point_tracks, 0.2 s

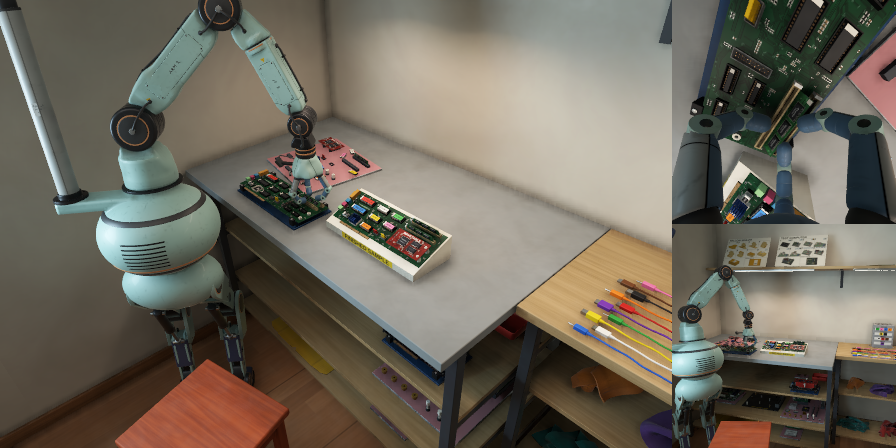R -78 -75 1503, 6 83 55, 77 -39 51, 32, tips 0 -24 132, 21 13 132, -21 13 132. Base. Camera 805, -6 -83 -55
0: (305.9, 163.1, 1.437)
1: (302.5, 201.6, 1.490)
2: (316.2, 195.3, 1.517)
3: (0.000, -0.024, 0.132)
4: (0.021, 0.013, 0.132)
5: (-0.021, 0.013, 0.132)
base: (0.000, 0.000, 0.000)

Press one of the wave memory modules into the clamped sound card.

0: (305.3, 163.3, 1.436)
1: (302.1, 201.8, 1.489)
2: (315.5, 195.6, 1.515)
4: (0.021, 0.011, 0.132)
5: (-0.021, 0.012, 0.133)
